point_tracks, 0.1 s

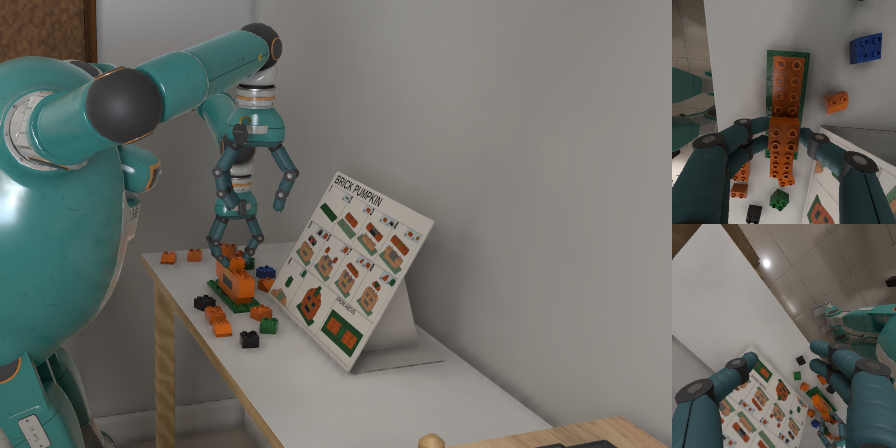R -125 -37 1483, -3 96 27, -98 -8 18, 56, tips 0 -37 146, 12 36 147, -12 36 147. L -210 70 1989, -5 96 26, 91 -6 42, 29, tips 0 23 145, 12 -22 146, -12 -23 146. Base. Camera 681, 4 -96 -26
0: (255.2, 122.4, 1.451)
1: (278.2, 200.9, 1.476)
2: (230.9, 197.0, 1.490)
3: (0.000, -0.037, 0.146)
4: (0.012, 0.036, 0.147)
5: (-0.012, 0.036, 0.147)
10: (235.5, 200.9, 1.958)
11: (245.1, 255.9, 1.999)
12: (222.9, 257.7, 1.979)
13: (0.000, 0.023, 0.145)
14: (0.012, -0.022, 0.146)
15: (-0.012, -0.023, 0.146)
base: (0.000, 0.000, 0.000)

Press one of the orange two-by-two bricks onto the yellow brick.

0: (255.3, 122.4, 1.451)
1: (278.2, 200.9, 1.476)
2: (230.9, 197.0, 1.490)
10: (235.4, 201.6, 1.959)
11: (241.4, 256.8, 1.996)
12: (226.5, 258.0, 1.983)
13: (0.000, 0.015, 0.143)
14: (0.012, -0.017, 0.145)
15: (-0.012, -0.018, 0.145)
